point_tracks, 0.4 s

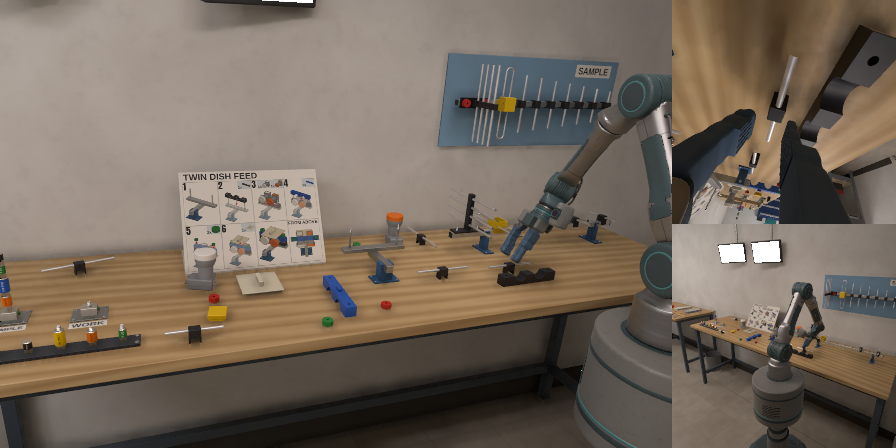R 546 102 1537, -51 85 12, 34 33 -88, 36. Base. Camera 631, 5 -94 -33
0: (535.9, 223.0, 1.523)
1: (507.9, 252.8, 1.562)
2: (520.0, 260.0, 1.512)
base: (0.000, 0.000, 0.000)

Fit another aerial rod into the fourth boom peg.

0: (534.3, 230.7, 1.533)
1: (506.5, 260.1, 1.572)
2: (518.4, 267.5, 1.522)
